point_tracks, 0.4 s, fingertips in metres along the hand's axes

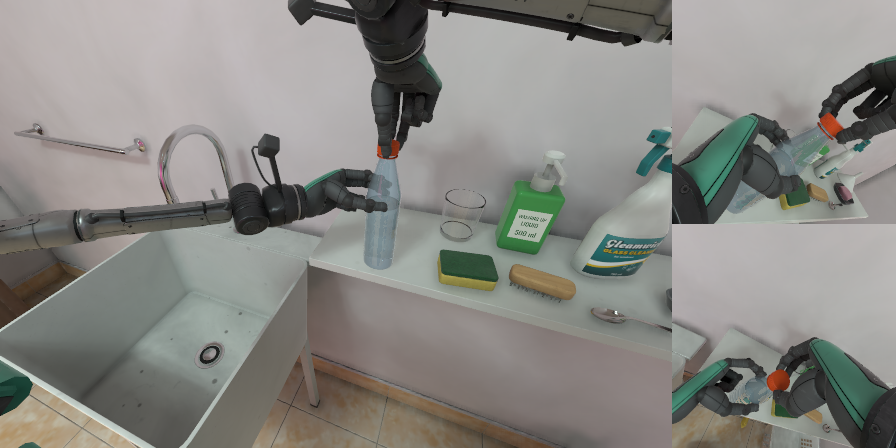R 83 -122 431, 2 80 60, 49 -53 70, 23, tips 13 27 124, 24 66 125, 7 64 125, -10 43 56, -22 42 51. L 78 -50 489, 97 24 -9, -21 58 -79, 47, tips 15 -12 124, 24 -73 126, 6 -74 126, -10 -43 56, -22 -42 51. Camera 1406, -2 -81 -58
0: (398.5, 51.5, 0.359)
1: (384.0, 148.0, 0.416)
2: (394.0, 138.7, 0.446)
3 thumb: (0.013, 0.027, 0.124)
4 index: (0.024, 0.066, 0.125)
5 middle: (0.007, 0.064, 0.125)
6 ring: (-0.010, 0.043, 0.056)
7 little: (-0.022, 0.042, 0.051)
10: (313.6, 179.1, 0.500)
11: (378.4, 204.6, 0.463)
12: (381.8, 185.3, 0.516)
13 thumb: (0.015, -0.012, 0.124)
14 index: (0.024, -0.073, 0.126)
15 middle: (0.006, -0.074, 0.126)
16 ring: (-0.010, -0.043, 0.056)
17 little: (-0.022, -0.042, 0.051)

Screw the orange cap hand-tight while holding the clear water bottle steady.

0: (397.6, 51.8, 0.360)
1: (383.7, 146.1, 0.423)
2: (392.1, 140.6, 0.440)
3 thumb: (0.029, 0.065, 0.106)
4 index: (0.021, 0.047, 0.118)
5 middle: (0.005, 0.046, 0.116)
7 little: (-0.021, 0.041, 0.051)
10: (313.5, 179.4, 0.501)
11: (378.7, 202.5, 0.471)
12: (381.2, 187.5, 0.512)
13 thumb: (0.014, -0.041, 0.118)
14 index: (0.022, -0.058, 0.122)
15 middle: (0.006, -0.058, 0.120)
16 ring: (-0.010, -0.042, 0.056)
17 little: (-0.021, -0.041, 0.052)
